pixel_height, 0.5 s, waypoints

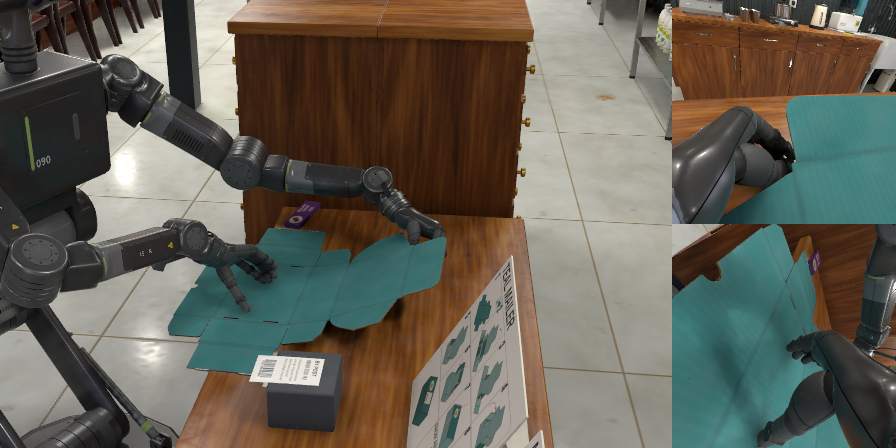R -173 916 1599, 53 84 -13, 26 -2 96, 96, tips 12 -12 123, 19 109 123, 4 105 125, -13 105 122, -28 103 103. L 188 888 1665, -1 68 -73, -99 12 12, 0, tips 14 -43 124, 22 -52 126, 4 -52 125, -13 -51 122, -28 -53 109. Base. Camera 929, 0 43 90, 100 0 0

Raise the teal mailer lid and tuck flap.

R255299000497501502492t508505502i504484505m500500500r500500500l500500500 L422246086501499500501t500498498i499503499m500500500r500500500l500500500 B500500500
